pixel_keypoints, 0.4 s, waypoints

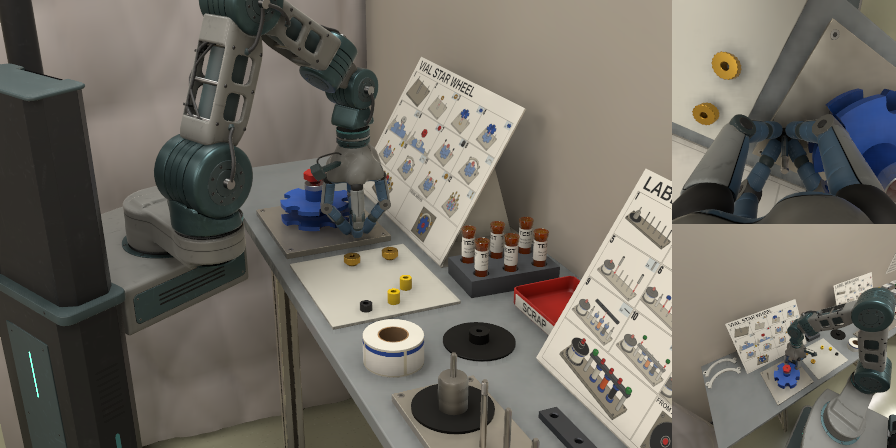R 37 3 1632, 4 91 40, -7 -40 91, 14, tips 0 -17 157, 17 0 157, 0 16 156, -16 0 156. Base. Camera 687, -4 -92 -40

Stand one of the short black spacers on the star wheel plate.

R518409501520507498518494502t500497500i503500500m500503500r497500500 B500500500
